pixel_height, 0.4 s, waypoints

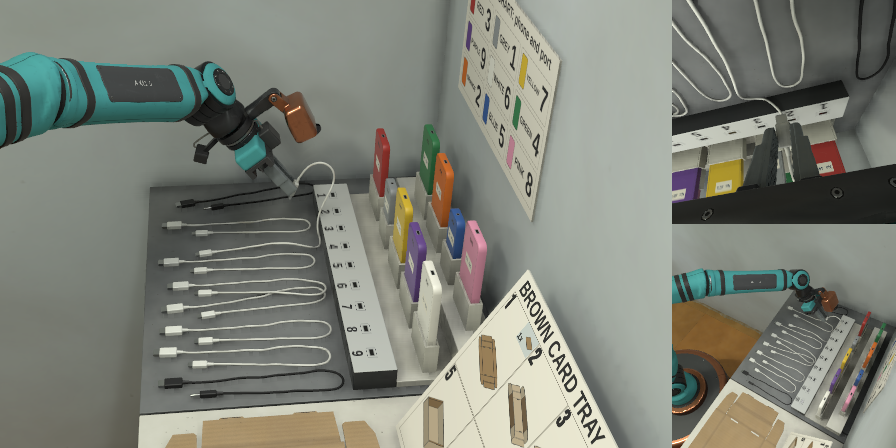R -53 874 1416, 61 79 8, -13 0 99, 15. Base. Camera 976, 2 56 83, 100 -3 0

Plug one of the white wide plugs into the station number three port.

R322199087505499465485
